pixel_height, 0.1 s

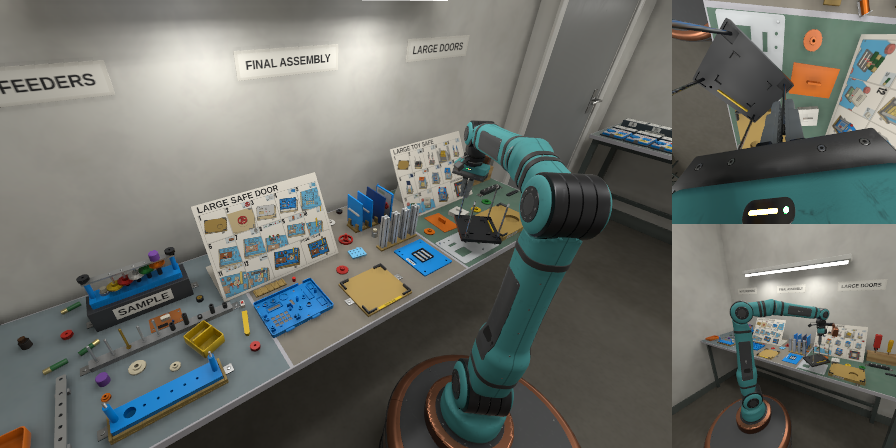R 478 593 1077, 0 100 1, -78 0 63, 6. Base. Camera 771, 1 56 83, 100 -1 0

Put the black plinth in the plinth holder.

R452197180500516500495
